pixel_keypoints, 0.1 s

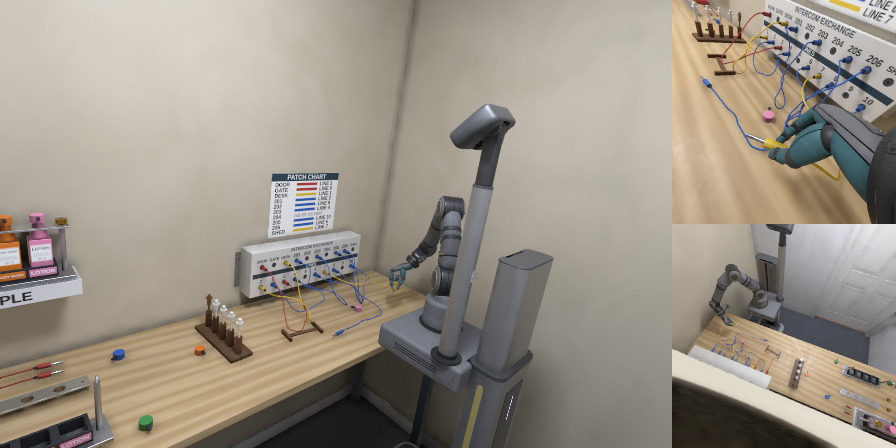R 252 266 1627, -20 96 -18, -94 -13 32, 3, tips 13 29 105, 13 51 106, 6 38 53. Base. Camera 777, 11 -96 -26

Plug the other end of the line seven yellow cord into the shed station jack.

R565538504558577512555577511t500509497i501491497m500500500 B500500500
